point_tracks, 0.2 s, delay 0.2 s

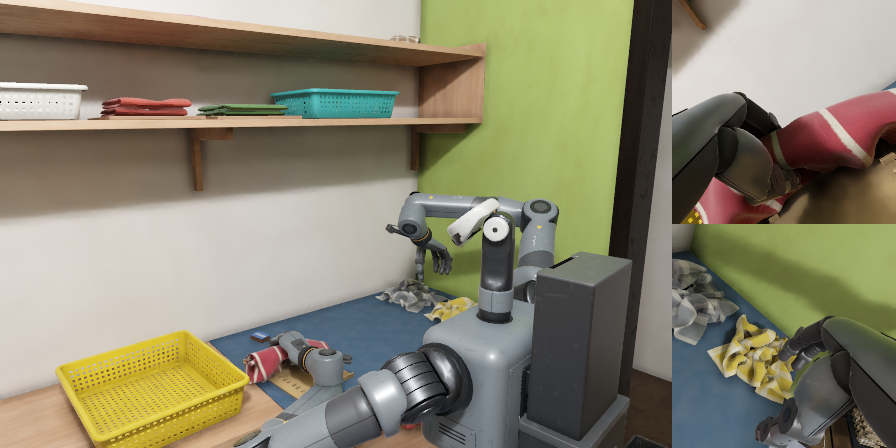R 296 153 1513, 6 97 24, 75 -20 63, 70, tips 17 4 123, 27 90 124, 6 90 125, -16 90 121. L -140 362 1324, -44 57 69, 46 80 -37, 15, tips 16 -32 123, 25 -64 125, 6 -63 124, -14 -63 120. Base. Camera 663, -2 -98 -20
0: (428.7, 234.8, 1.485)
1: (419.9, 275.4, 1.485)
2: (437.8, 267.9, 1.542)
3: (0.017, 0.004, 0.123)
4: (0.027, 0.090, 0.124)
5: (0.006, 0.090, 0.125)
6: (-0.016, 0.090, 0.121)
10: (301.4, 336.5, 1.241)
11: (287.0, 360.2, 1.318)
12: (281.6, 348.6, 1.331)
13: (0.016, -0.032, 0.123)
14: (0.025, -0.064, 0.125)
15: (0.006, -0.063, 0.124)
16: (-0.014, -0.063, 0.120)
base: (0.000, 0.000, 0.000)

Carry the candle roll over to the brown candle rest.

0: (428.7, 234.8, 1.485)
1: (420.0, 275.4, 1.485)
2: (437.8, 268.0, 1.541)
3: (0.017, 0.003, 0.123)
5: (0.006, 0.090, 0.124)
10: (302.6, 338.2, 1.239)
11: (286.5, 358.3, 1.319)
12: (283.4, 351.4, 1.327)
13: (0.018, -0.043, 0.120)
14: (0.024, -0.057, 0.123)
15: (0.006, -0.060, 0.123)
16: (-0.014, -0.062, 0.120)
